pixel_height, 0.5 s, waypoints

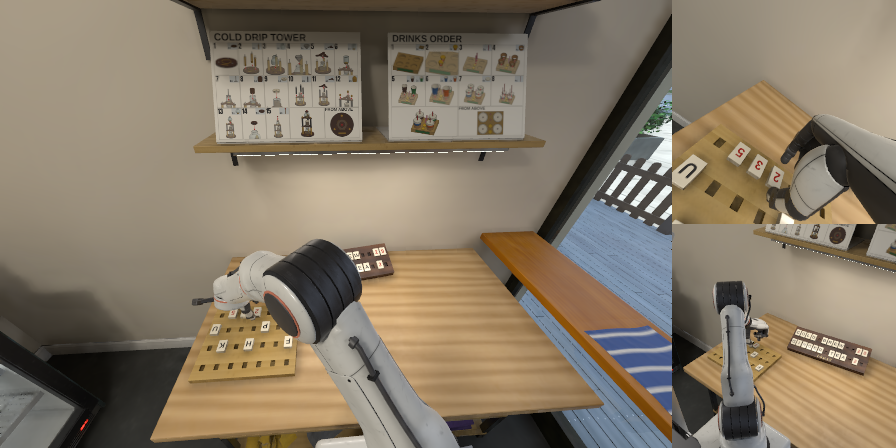R -305 745 536, 0 100 1, -8 -1 100, 28, tips 22 32 177, 21 101 178, 9 62 105, -14 57 94, -31 55 85. Base. Camera 805, 0 56 83, 100 0 0

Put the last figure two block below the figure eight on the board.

R254306057500500500495t500505500i501496500m500500499r500500500l500500499 B500500500
